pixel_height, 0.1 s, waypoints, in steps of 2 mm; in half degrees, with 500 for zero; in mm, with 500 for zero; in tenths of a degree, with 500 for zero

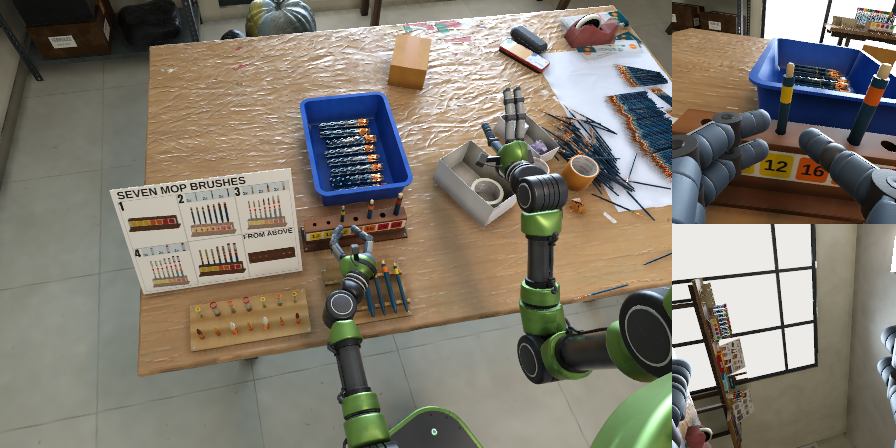R 393 752 763, -17 -26 95, 4 -97 -26, 126, tips 0 -75 146, 12 74 147, -12 74 147. L 63 1040 610, -20 17 96, 98 -4 21, 20, tips 0 19 145, 12 -18 146, -12 -18 147. Base. Camera 1912, 3 85 52, 100 -3 0

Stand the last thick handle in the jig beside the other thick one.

R497111580t500500500i500500500m500500500 L347235438485505493501t500500500i500500500m500500500 B501499500
